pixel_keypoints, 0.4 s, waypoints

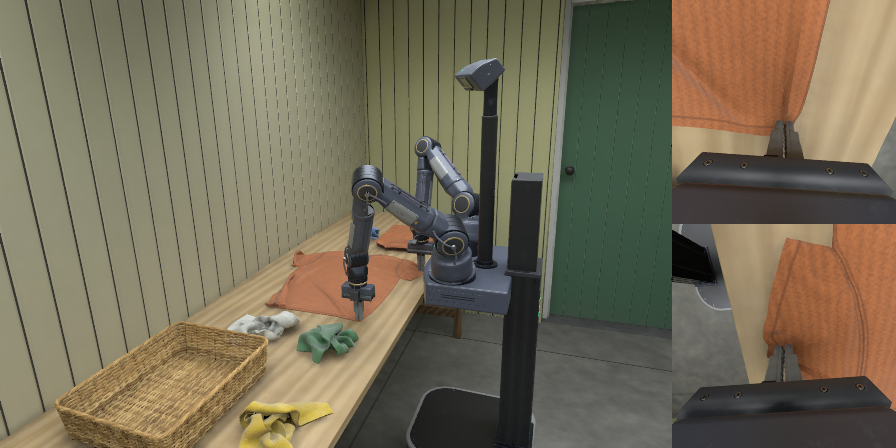R 378 195 2140, 6 96 27, -91 -6 40, 2. L 83 329 1729, 5 96 28, 92 7 -40, 2. Base. Camera 1612, -5 -96 -28

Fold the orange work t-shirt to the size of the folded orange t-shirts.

R582523500583561502581562499 L520588500523635501520634499 B500500500
